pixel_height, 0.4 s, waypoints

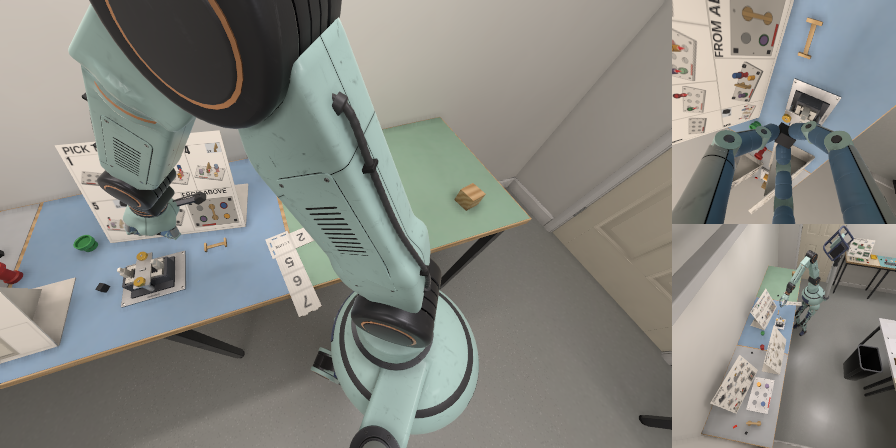R -418 504 313, -47 86 18, 1 21 -98, 14, tips 0 -14 146, 13 7 146, -14 7 146. Base. Head -63 57. Camera 708, 0 84 54, 100 0 0

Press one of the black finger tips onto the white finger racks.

R110251172490475458486t500503498i492497496m507497496 E501500
